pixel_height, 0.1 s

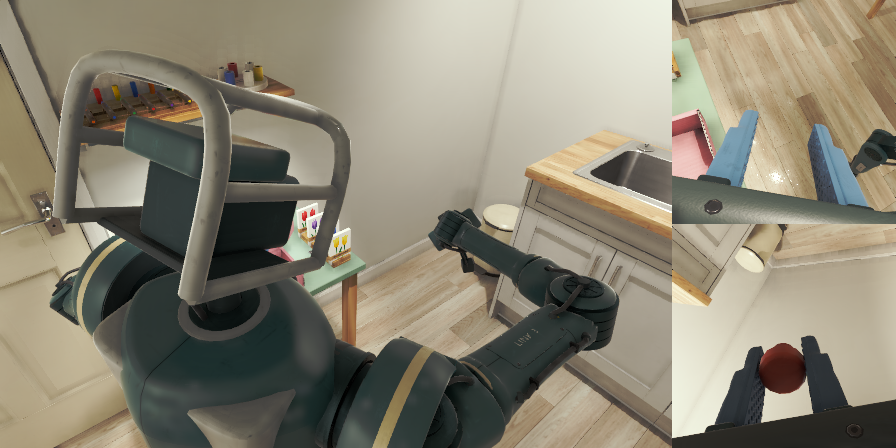R 293 622 834, 30 59 75, -81 57 -13, 28. L -184 625 794, 74 68 2, 3 0 -100, 41. Base. Camera 900, -1 58 81, 100 1 0

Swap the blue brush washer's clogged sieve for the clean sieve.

R455230278500500500490 L263243274 B462519488
